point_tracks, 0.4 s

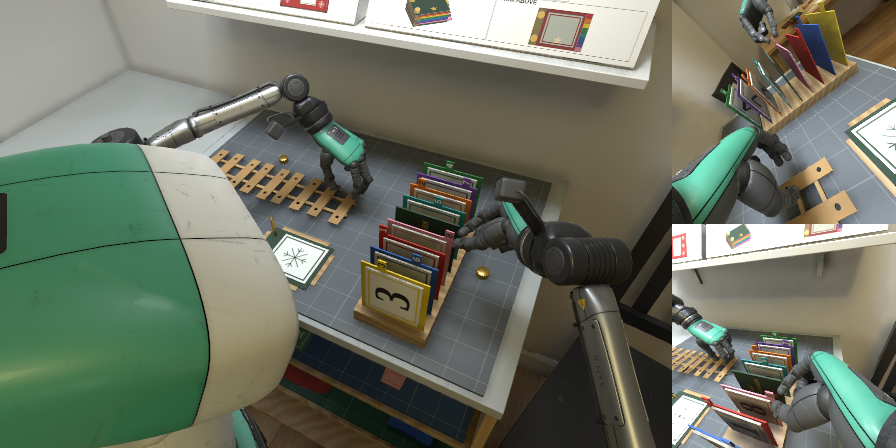R 193 19 669, -54 31 78, 48 -65 59, 2, tips 16 34 124, 16 58 125, 6 43 74, -10 40 66, -21 39 59. L 17 -74 911, 5 70 71, -88 -30 37, 34, tips 15 -22 124, 24 -71 125, 6 -71 125, -10 -40 66, -21 -39 60. Base. Camera 667, -6 -70 -71
0: (533.7, 209.8, 0.575)
1: (460.5, 240.8, 0.662)
2: (465.0, 231.1, 0.675)
3: (0.016, 0.034, 0.124)
4: (0.016, 0.058, 0.125)
5: (0.006, 0.043, 0.074)
6: (-0.010, 0.040, 0.066)
7: (-0.021, 0.039, 0.059)
10: (340.7, 138.2, 0.826)
11: (331.8, 183.6, 0.921)
12: (355.1, 190.8, 0.901)
13: (0.015, -0.022, 0.124)
14: (0.024, -0.071, 0.125)
15: (0.006, -0.071, 0.125)
16: (-0.010, -0.040, 0.066)
17: (-0.021, -0.039, 0.060)
base: (0.000, 0.000, 0.000)

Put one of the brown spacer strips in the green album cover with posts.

0: (533.6, 209.6, 0.574)
1: (460.1, 241.2, 0.661)
2: (465.1, 230.5, 0.675)
3: (0.015, 0.033, 0.124)
4: (0.016, 0.061, 0.125)
6: (-0.010, 0.041, 0.066)
7: (-0.021, 0.039, 0.060)
10: (341.0, 142.5, 0.834)
11: (332.0, 186.9, 0.929)
12: (355.1, 194.2, 0.909)
15: (0.007, -0.071, 0.125)
17: (-0.021, -0.039, 0.059)
